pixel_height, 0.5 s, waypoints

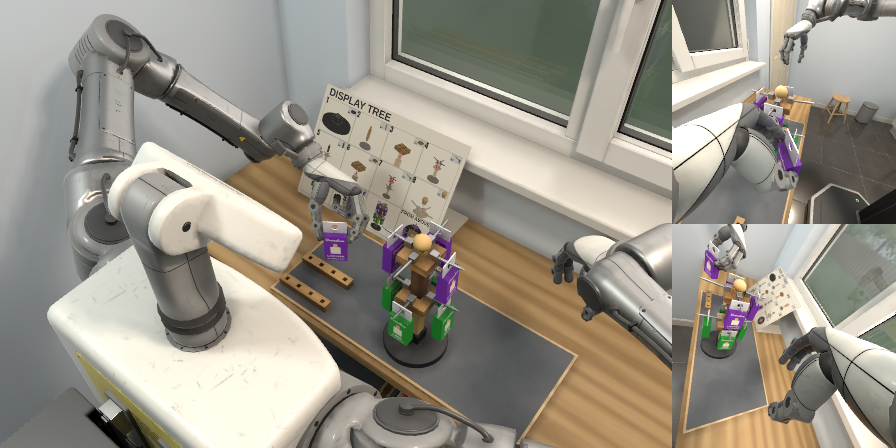R 344 838 634, 1 100 0, -18 0 98, 60, tips 12 12 134, 26 89 136, 7 89 136, -11 43 71. L -40 899 838, -7 77 -63, -99 0 12, 40, tips 14 -21 134, 25 -77 135, 7 -77 135, -11 -47 60. Base. Camera 1192, -3 72 69, 100 5 0

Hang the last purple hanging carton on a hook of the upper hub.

R574293353500500500501t500500500i500500500m500500500r500500500 L333253294498576503485t501487498i500506499m500506499r500500500 B500500500
